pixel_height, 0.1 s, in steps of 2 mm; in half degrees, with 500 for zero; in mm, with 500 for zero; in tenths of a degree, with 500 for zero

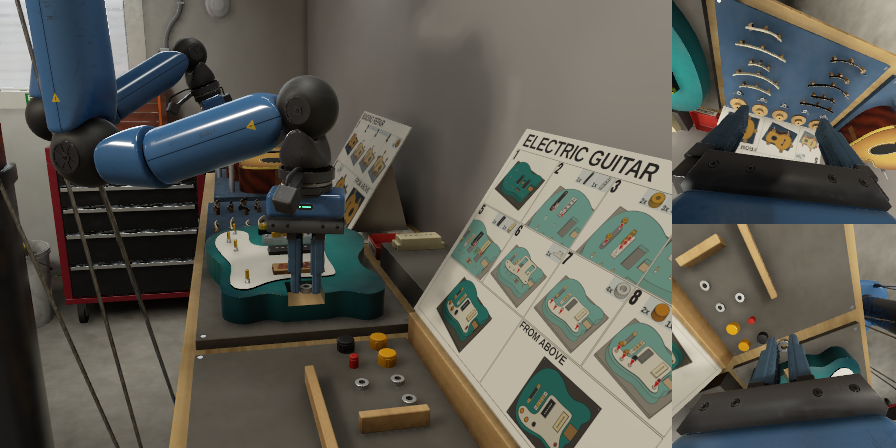R -35 276 670, -1 100 1, -100 -1 2, 16. L -248 195 1315, 35 93 12, -33 0 94, 94. Base. Camera 1260, 0 28 96, 100 -1 0

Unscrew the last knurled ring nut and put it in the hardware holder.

R328293492499551500492 L230145532 B500500500
